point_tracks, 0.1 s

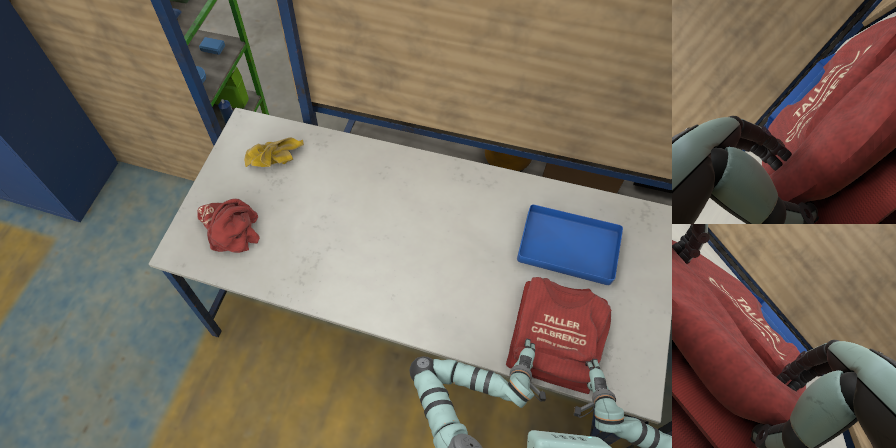R 804 476 1936, 13 7 99, 6 -100 7, 41, tips 13 13 104, 18 68 105, 3 67 106. L 621 425 1984, 23 9 97, -27 96 -3, 45, tips 13 -11 104, 18 -69 105, 3 -69 105. Base. Camera 2877, -9 -50 -86
0: (599.1, 379.6, 1.818)
1: (587.7, 382.5, 1.934)
2: (588.2, 363.0, 1.938)
3: (0.013, 0.013, 0.104)
4: (0.018, 0.068, 0.105)
5: (0.003, 0.067, 0.106)
10: (528.5, 358.3, 1.868)
11: (523.1, 363.3, 1.983)
12: (528.3, 344.0, 1.985)
13: (0.013, -0.011, 0.104)
14: (0.018, -0.069, 0.105)
15: (0.003, -0.069, 0.105)
base: (0.000, 0.000, 0.000)

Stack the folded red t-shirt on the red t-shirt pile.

0: (599.0, 379.8, 1.819)
1: (587.6, 384.7, 1.935)
2: (588.2, 361.2, 1.940)
3: (0.012, 0.001, 0.105)
4: (0.018, 0.067, 0.105)
5: (0.004, 0.068, 0.106)
10: (528.6, 358.4, 1.869)
11: (523.0, 364.0, 1.984)
12: (528.5, 343.5, 1.986)
13: (0.013, -0.006, 0.104)
14: (0.018, -0.068, 0.105)
15: (0.003, -0.068, 0.105)
